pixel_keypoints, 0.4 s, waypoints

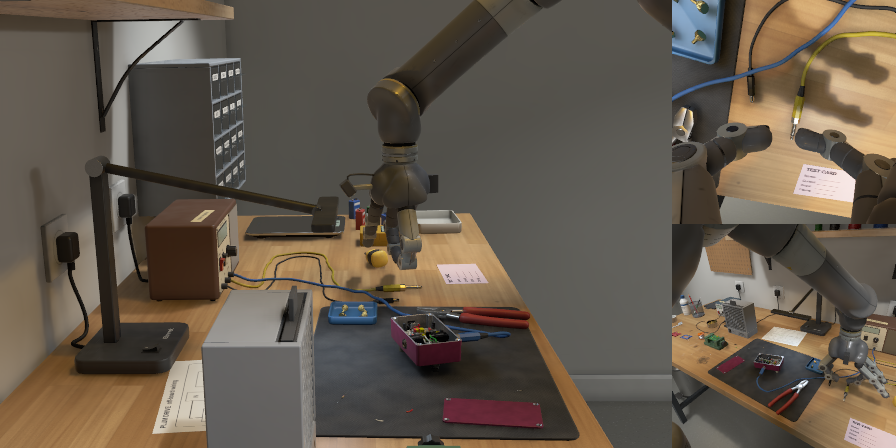R 111 68 1370, 3 98 22, -17 -21 96, 22, tips 0 -24 158, 30 124 157, 0 21 160, -30 124 157. Camera 1289, -2 -97 -22

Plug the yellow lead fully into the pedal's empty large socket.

R560465514562571512557560515t500500500i500500500m500500500r500501499
